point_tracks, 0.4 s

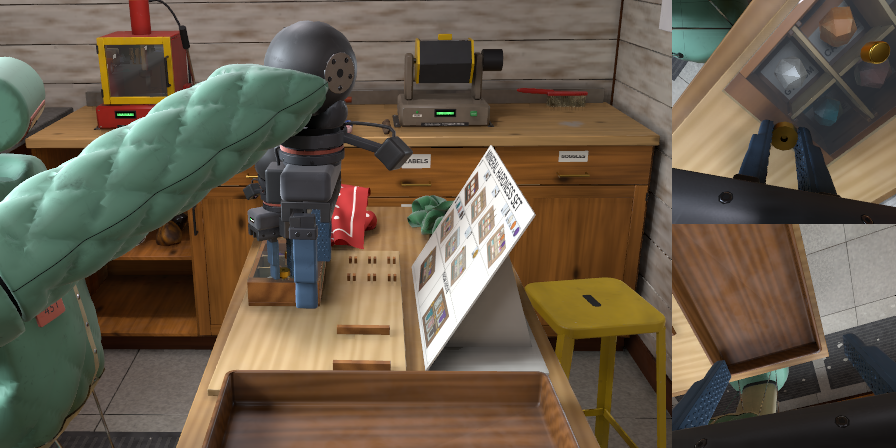R -22 49 796, 1 94 34, -10 33 -94, 110. L -96 84 1400, 2 94 33, 87 -17 45, 22. Camera 628, -1 -94 -34
0: (311.3, 158.0, 0.756)
1: (321.0, 247.4, 0.857)
2: (305.2, 296.8, 0.735)
10: (279.9, 206.4, 1.360)
11: (293.0, 266.6, 1.410)
12: (271.9, 271.3, 1.391)

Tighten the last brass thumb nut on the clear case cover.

0: (311.1, 157.8, 0.756)
1: (320.9, 247.4, 0.857)
2: (305.1, 296.7, 0.735)
10: (280.2, 206.5, 1.360)
11: (296.5, 265.8, 1.414)
12: (268.0, 272.1, 1.388)
